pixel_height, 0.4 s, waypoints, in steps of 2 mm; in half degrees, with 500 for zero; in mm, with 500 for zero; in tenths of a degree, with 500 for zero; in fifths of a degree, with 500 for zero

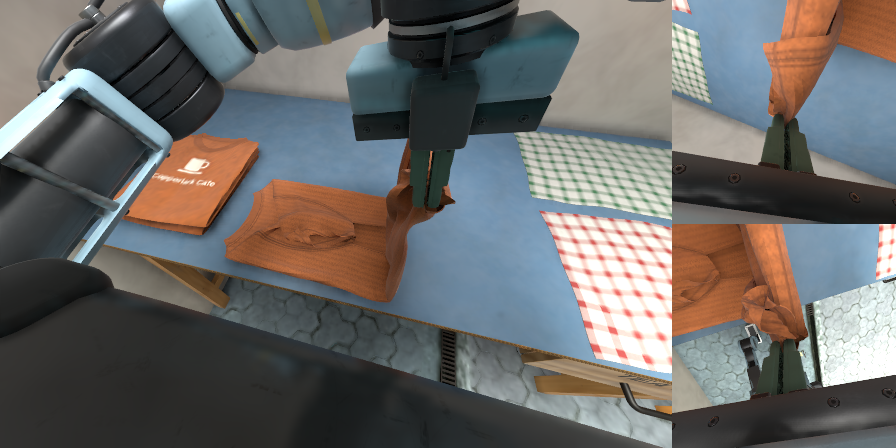R 89 161 153, 22 97 -7, 94 -23 -25, 2. L 155 162 399, 30 89 35, -94 23 24, 3. Base. Head 14 54. Camera 1252, 0 81 58, 100 0 0

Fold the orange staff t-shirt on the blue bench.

R380200533498499493498 L401092534498500493501 B500500500 E500499
